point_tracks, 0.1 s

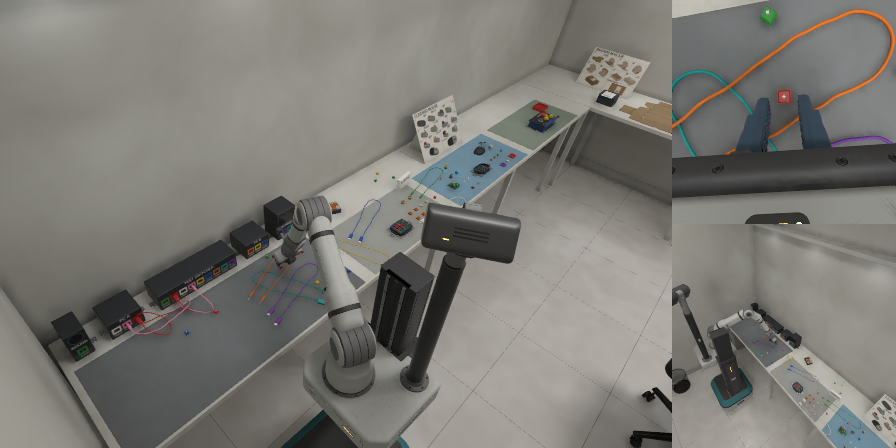R -233 163 1866, -32 45 83, 75 -41 51, 25. Base. Camera 1419, 6 -75 -66
0: (287.4, 249.8, 1.766)
1: (276.6, 263.3, 1.854)
2: (285.2, 258.5, 1.877)
base: (0.000, 0.000, 0.000)

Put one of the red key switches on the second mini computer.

0: (285.7, 252.7, 1.785)
1: (275.3, 265.6, 1.875)
2: (284.0, 261.1, 1.897)
